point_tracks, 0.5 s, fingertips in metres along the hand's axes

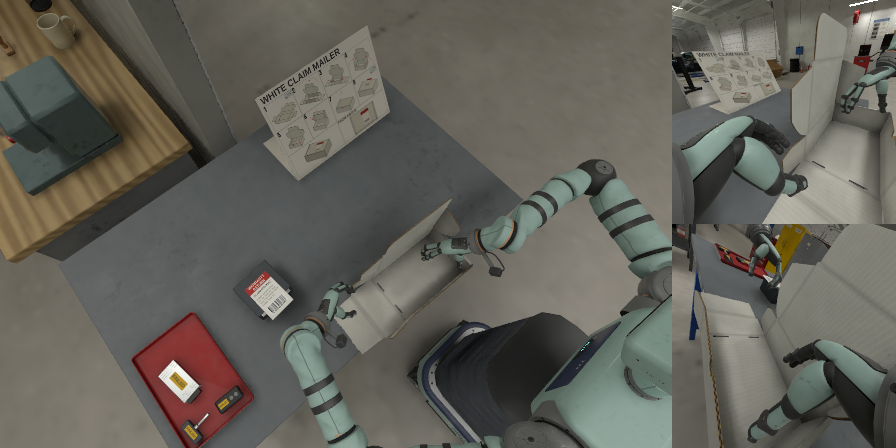R 291 102 1021, -9 52 85, -97 -25 5, 81, tips 12 -11 103, 18 87 105, 3 90 105. L 41 202 957, 68 17 72, 9 94 -31, 42, tips 13 -12 105, 18 -67 105, 3 -67 106. Base. Camera 1887, 0 -36 -93
0: (456.2, 239.3, 0.919)
1: (458.2, 264.7, 1.018)
2: (422.5, 255.3, 1.024)
3 thumb: (0.012, -0.011, 0.103)
4 index: (0.018, 0.087, 0.105)
5 middle: (0.003, 0.090, 0.105)
10: (317.9, 299.8, 0.871)
11: (352.0, 313.0, 0.947)
12: (349.5, 288.9, 0.967)
13 thumb: (0.013, -0.012, 0.105)
14 index: (0.018, -0.067, 0.105)
15 middle: (0.003, -0.067, 0.106)
base: (0.000, 0.000, 0.000)

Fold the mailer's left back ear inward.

0: (436.8, 254.0, 0.975)
1: (442.7, 270.4, 1.082)
2: (409.2, 260.7, 1.091)
4 index: (0.018, 0.089, 0.104)
10: (291.5, 293.0, 0.900)
11: (335.1, 298.6, 0.958)
12: (328.0, 276.5, 0.983)
13 thumb: (0.012, -0.012, 0.105)
14 index: (0.018, -0.067, 0.106)
15 middle: (0.003, -0.066, 0.106)
